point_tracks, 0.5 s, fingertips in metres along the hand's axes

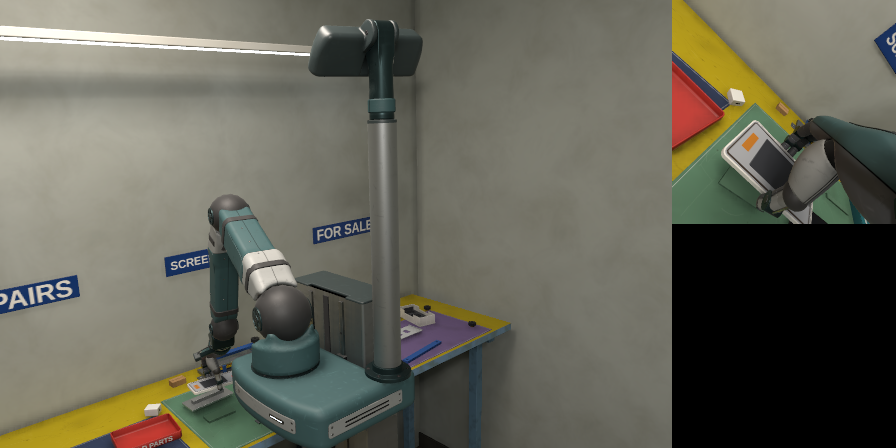R -365 468 1624, 9 96 24, -57 -15 81, 65, tips 15 5 124, 21 85 125, 4 85 125. Base. Camera 871, -4 -98 -19
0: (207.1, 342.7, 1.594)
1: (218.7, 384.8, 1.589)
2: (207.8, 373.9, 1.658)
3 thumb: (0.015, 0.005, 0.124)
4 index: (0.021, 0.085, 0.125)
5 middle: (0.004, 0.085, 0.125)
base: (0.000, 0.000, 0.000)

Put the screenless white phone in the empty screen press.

0: (207.0, 342.6, 1.595)
1: (217.7, 383.7, 1.595)
2: (208.7, 374.7, 1.652)
3 thumb: (0.015, 0.021, 0.124)
4 index: (0.020, 0.075, 0.125)
5 middle: (0.004, 0.079, 0.124)
base: (-0.017, 0.000, 0.000)
